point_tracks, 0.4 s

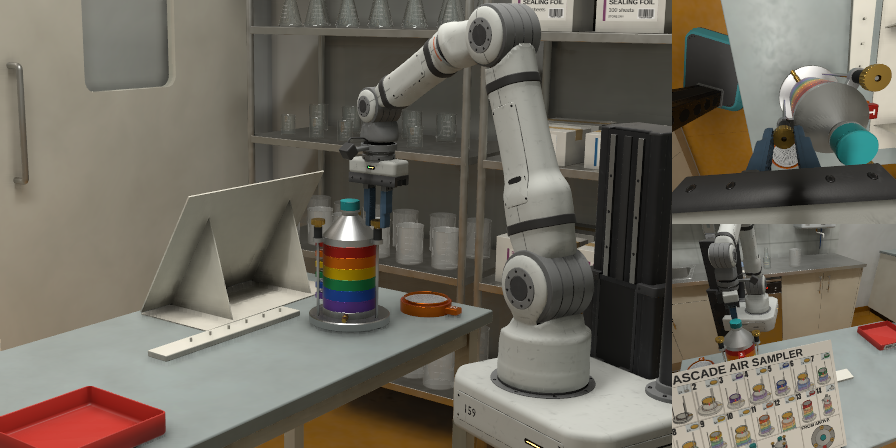R 81 -7 2006, -1 98 20, -78 -13 61, 24. Base. Camera 621, 0 -98 -20
0: (377.7, 158.3, 1.982)
1: (385.9, 221.0, 1.993)
2: (367.6, 218.0, 2.020)
base: (0.000, 0.000, 0.000)

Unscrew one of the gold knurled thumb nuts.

0: (378.0, 157.3, 1.982)
1: (391.3, 217.9, 2.013)
2: (362.2, 219.2, 1.998)
